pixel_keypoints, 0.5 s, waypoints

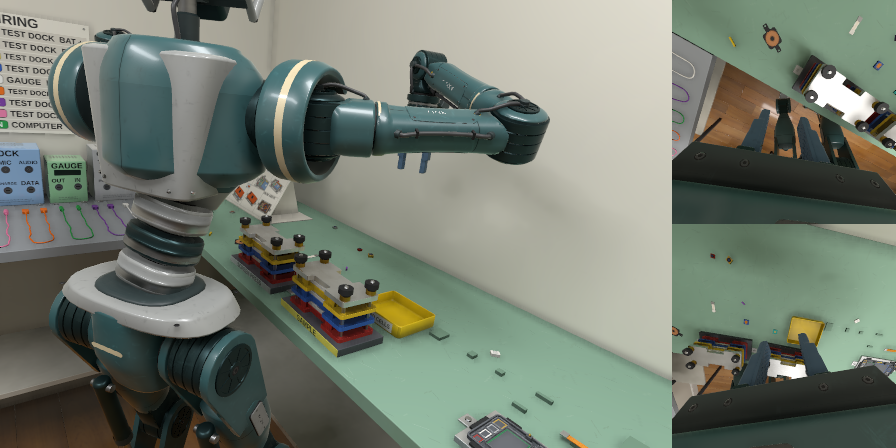R 170 -130 961, -11 95 30, 86 24 -44, 40. L -272 -136 1075, -10 95 29, 80 25 -54, 40. Base. Camera 1269, 11 -95 -29

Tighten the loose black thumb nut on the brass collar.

R584330500 L368309559375382559361377557 B500500500
